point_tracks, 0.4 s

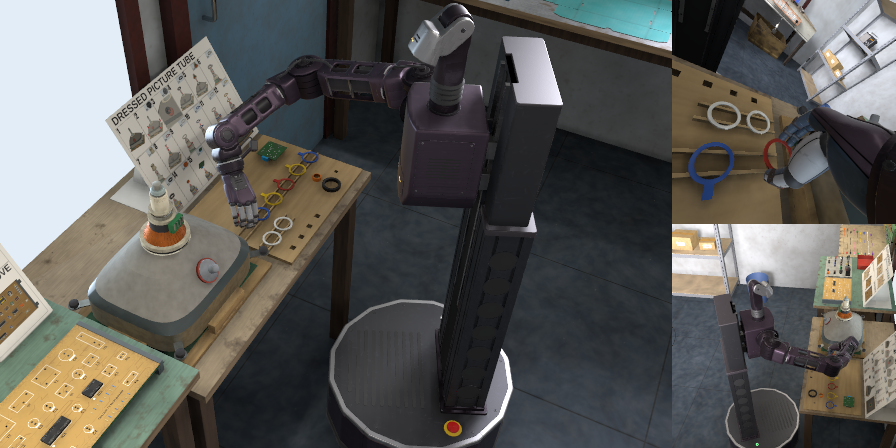R -214 -18 1874, -5 74 67, 50 60 -63, 41, tips 12 12 105, 17 66 106, 3 67 105, -10 60 102, -23 62 92. Base. Camera 2067, 3 -72 -70
0: (244.2, 176.3, 1.793)
1: (240.0, 207.8, 1.893)
2: (250.9, 223.1, 1.855)
3: (0.012, 0.012, 0.105)
4: (0.017, 0.066, 0.106)
5: (0.003, 0.067, 0.105)
6: (-0.010, 0.060, 0.102)
7: (-0.023, 0.062, 0.092)
base: (0.000, 0.000, 0.000)

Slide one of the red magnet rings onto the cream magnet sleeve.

0: (233.6, 157.0, 1.719)
1: (233.5, 191.8, 1.816)
2: (236.2, 204.9, 1.783)
3: (0.013, 0.017, 0.104)
4: (0.017, 0.063, 0.106)
5: (0.003, 0.065, 0.105)
